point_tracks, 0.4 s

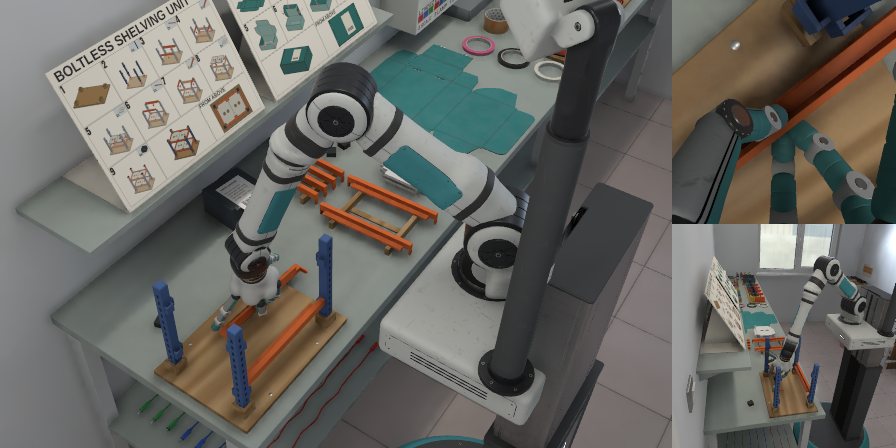R -169 166 1776, 0 48 88, 80 52 -28, 3, tips 0 -9 146, 102 -33 138, 6 8 147, -6 8 147, -102 -33 138. Base. Camera 1417, 1 -72 -70
0: (252.6, 276.4, 1.670)
1: (253.1, 296.6, 1.779)
2: (261.5, 302.6, 1.773)
3: (0.000, -0.009, 0.146)
4: (0.102, -0.033, 0.138)
5: (0.006, 0.008, 0.147)
6: (-0.006, 0.008, 0.147)
7: (-0.102, -0.033, 0.138)
base: (0.000, 0.000, 0.000)

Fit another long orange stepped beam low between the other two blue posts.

0: (253.2, 276.0, 1.671)
1: (254.1, 296.5, 1.780)
2: (261.7, 301.8, 1.774)
3: (0.000, 0.009, 0.134)
4: (0.097, -0.032, 0.141)
5: (-0.006, -0.008, 0.134)
6: (0.005, -0.005, 0.135)
7: (-0.100, -0.032, 0.139)
